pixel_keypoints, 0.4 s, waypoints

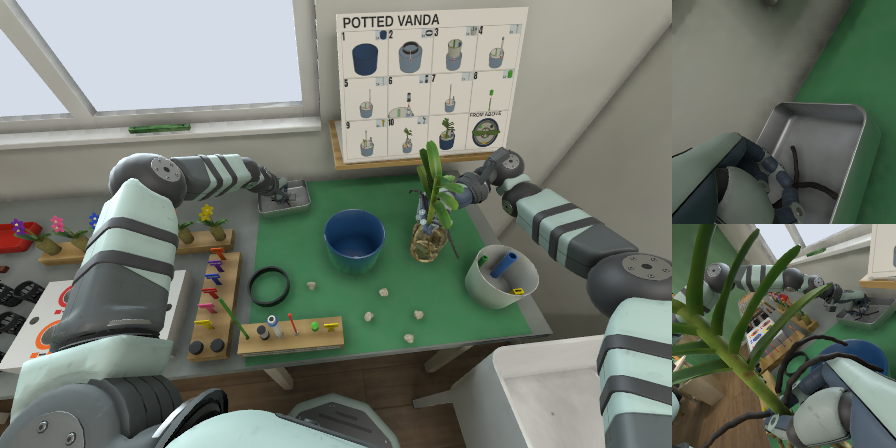R 169 8 504, -44 81 -40, -82 -18 54, 0, tips 10 33 104, 15 39 104, 5 38 53, -9 37 47. L -168 -74 860, 1 63 78, -15 77 -62, 0, tips 14 -31 90, 16 -43 92, 6 -38 52, -8 -36 47. Base. Head 15 51. Camera 1445, 0 -62 -78

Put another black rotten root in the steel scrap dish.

R606434500594506500583503500t510520492i504482490m500500500r500500500 L439413480445463479447453486t500505500i499493500m500500504r500502503 B499500500
